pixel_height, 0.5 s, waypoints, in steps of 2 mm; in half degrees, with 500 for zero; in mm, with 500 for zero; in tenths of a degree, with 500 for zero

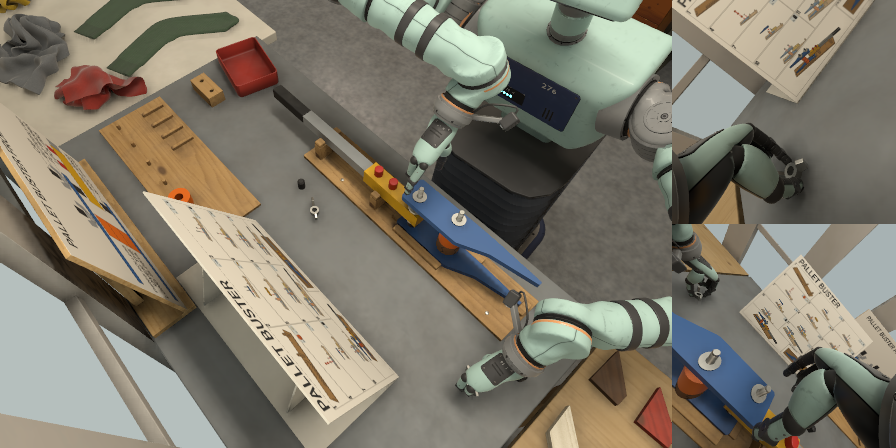R 145 653 461, 0 100 0, -75 0 -66, 46, tips 13 -1 104, 13 79 105, 5 37 62. L 218 805 143, 0 100 0, 85 0 52, 11, tips 13 -22 104, 14 -54 105, 6 -38 53. Base. Camera 1669, -1 87 49, 100 1 0

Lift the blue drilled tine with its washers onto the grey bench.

R423176507500501501499t500500500i500500500m500500500 L470381432500500500507t500504500i499493500m500501509 B500500501
